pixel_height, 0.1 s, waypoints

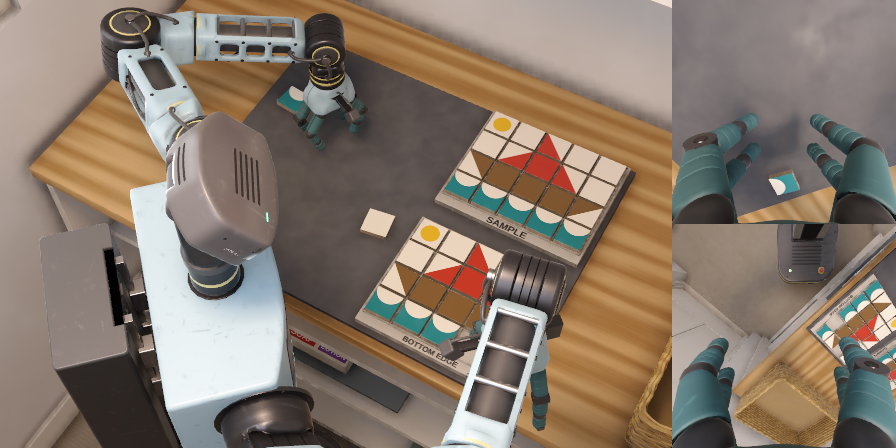R 167 1174 550, 0 100 0, -24 0 97, 112, tips 19 -66 131, 19 66 131, -19 66 131, -19 -66 131. L -62 1436 1160, 1 100 -1, -85 0 -52, 53, tips 18 35 130, 19 -34 131, -19 -35 131, -19 34 131. Base. Camera 1509, -3 83 55, 100 4 0

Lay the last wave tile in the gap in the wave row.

R506375335500500500500 L301093066501473501499t500500500i500500500m500500500r500500500 B500501500
